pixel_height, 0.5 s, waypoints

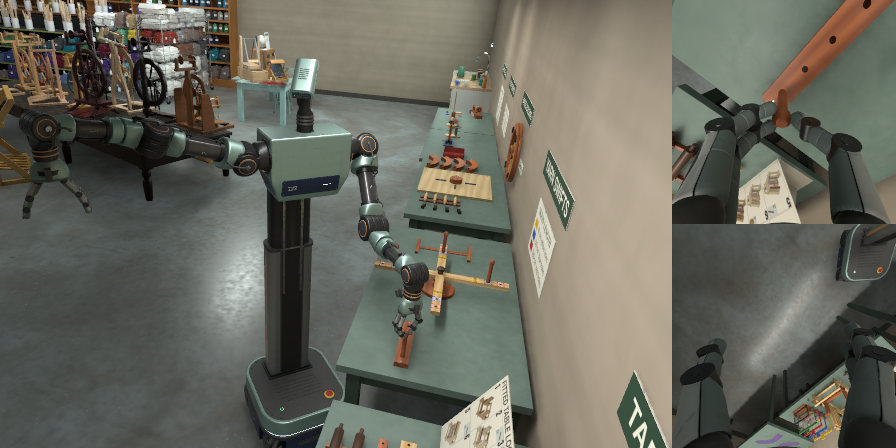R -733 575 1199, 0 100 0, 90 0 43, 126, tips 0 -75 146, 12 74 147, -12 74 147. L 300 1041 1330, 0 100 0, 91 0 42, 14, tips 0 15 146, 12 -16 147, -12 -16 147. Base. Camera 1170, 2 43 90, 100 -5 0

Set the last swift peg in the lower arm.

R057209595500500500500 L406330134500500500486t500468482i500524489m500524488
